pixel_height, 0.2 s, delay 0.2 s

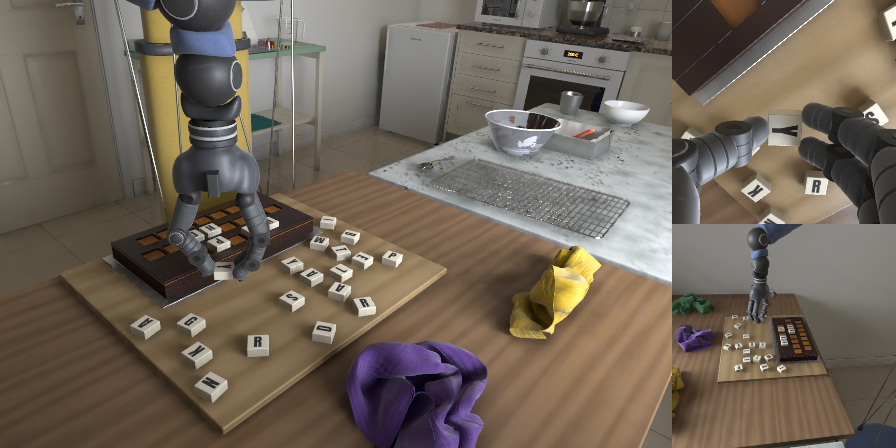R -146 386 614, 1 100 -2, 99 -1 13, 24, tips 0 -23 176, 15 23 178, -15 23 178. Base. Camera 475, 2 46 89, 100 -4 0

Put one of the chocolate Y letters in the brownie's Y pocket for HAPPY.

R202238085501580500485t500505499i500496499m500496499 B500500500
